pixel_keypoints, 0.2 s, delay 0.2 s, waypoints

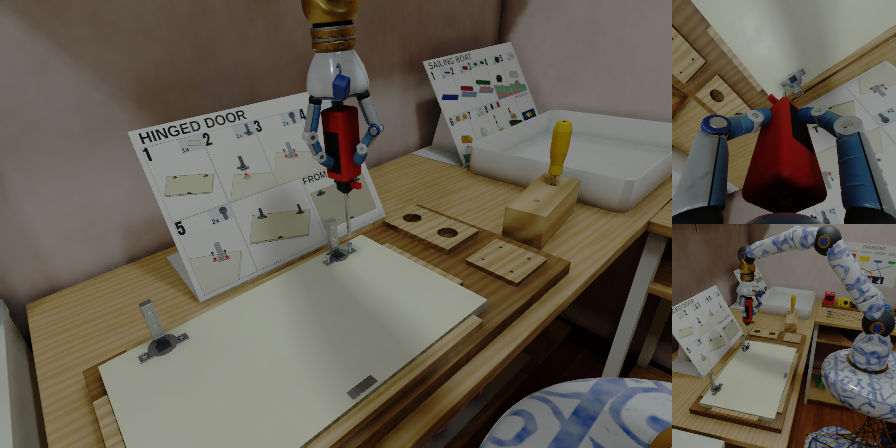R 11 -106 613, 9 87 48, -89 -14 43, 40, tips 0 -24 146, 21 14 146, -30 18 146. Base. Camera 416, -9 -87 -48

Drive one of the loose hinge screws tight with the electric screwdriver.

R498281498520405504493402494t500527486i466484478m538480478 B500500500
